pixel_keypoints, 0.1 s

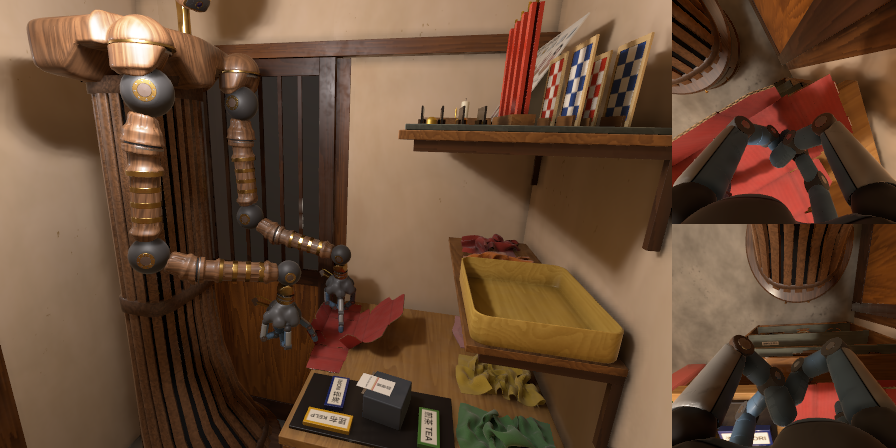R -200 429 1249, -16 95 26, 88 2 48, 120, tips 0 -1 97, 7 5 113, 1 138 161, -13 3 116. L 16 379 1582, -2 90 44, -3 -44 90, 115, tips 0 -8 132, -4 -5 148, 1 -143 159, -4 0 167. Base. Camera 1624, 2 -96 -26

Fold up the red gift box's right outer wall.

R441636511416683518458679504t500492565i504497415m500501499r499500408 L502597498501611505502647502t500519533i516503379m499511508r511500491 B500500500
